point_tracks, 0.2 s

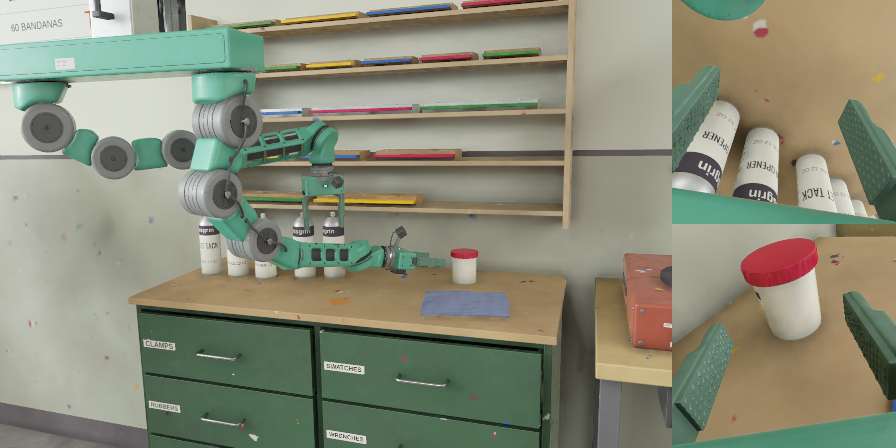R 284 103 1860, 93 7 37, 36 14 -92, 84. L -33 3 1802, 3 98 17, -95 8 -29, 91. Base. Camera 504, -3 -99 -17
0: (395.8, 256.6, 1.816)
1: (423.8, 255.1, 1.908)
2: (441.6, 262.1, 1.812)
10: (321.6, 181.7, 1.782)
11: (304.2, 225.6, 1.786)
12: (341.8, 222.4, 1.819)
base: (0.000, 0.000, 0.000)

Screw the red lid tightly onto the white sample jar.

done
